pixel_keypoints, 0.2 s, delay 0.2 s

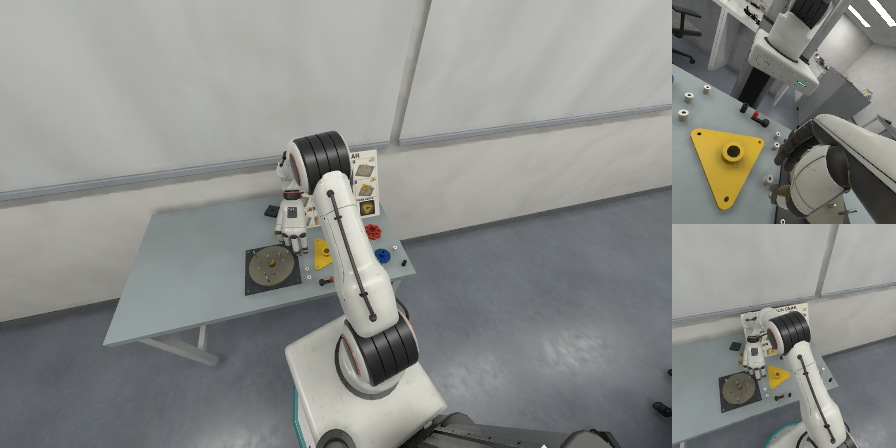R -135 83 897, 0 69 73, 4 73 -69, 31, tips 21 40 177, 34 92 178, 9 93 178, -14 57 94, -31 55 84. Camera 804, 0 -64 -77

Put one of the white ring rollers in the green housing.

R462501506467522510465540502t500500500r500500500l501500500
